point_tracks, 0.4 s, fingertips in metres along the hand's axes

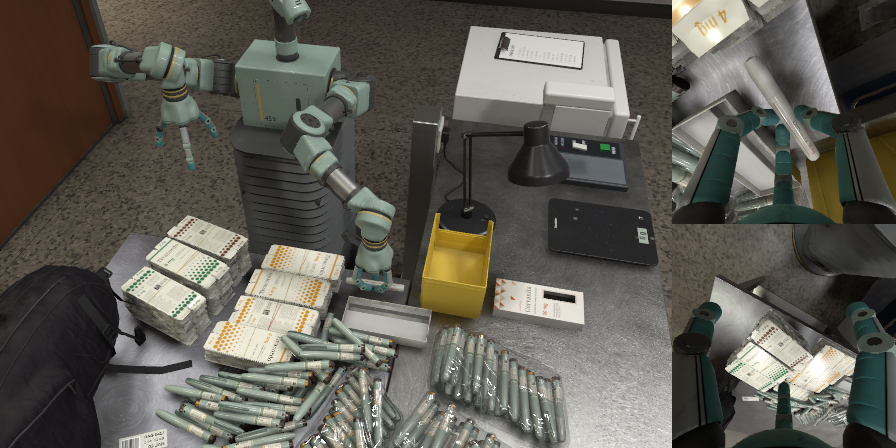R -378 -198 1566, 3 73 69, 97 15 -21, 142, tips 0 -82 147, 71 41 147, -71 41 147. L 96 154 1546, 3 73 68, 21 -67 71, 16, tips 0 21 147, 11 -8 144, -10 -7 145. Camera 1995, -3 -73 -68
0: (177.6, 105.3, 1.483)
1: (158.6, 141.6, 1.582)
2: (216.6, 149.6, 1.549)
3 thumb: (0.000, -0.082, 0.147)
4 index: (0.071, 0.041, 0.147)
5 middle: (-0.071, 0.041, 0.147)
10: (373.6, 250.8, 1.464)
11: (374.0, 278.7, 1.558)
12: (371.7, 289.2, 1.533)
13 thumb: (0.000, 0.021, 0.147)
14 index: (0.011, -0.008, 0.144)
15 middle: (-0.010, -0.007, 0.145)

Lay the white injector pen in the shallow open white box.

0: (177.6, 105.3, 1.483)
1: (158.6, 141.6, 1.582)
2: (216.6, 149.7, 1.549)
10: (381.7, 254.4, 1.400)
11: (377.4, 284.6, 1.492)
12: (375.8, 290.9, 1.477)
13 thumb: (0.000, 0.011, 0.143)
14 index: (0.011, -0.002, 0.143)
15 middle: (-0.008, 0.001, 0.142)
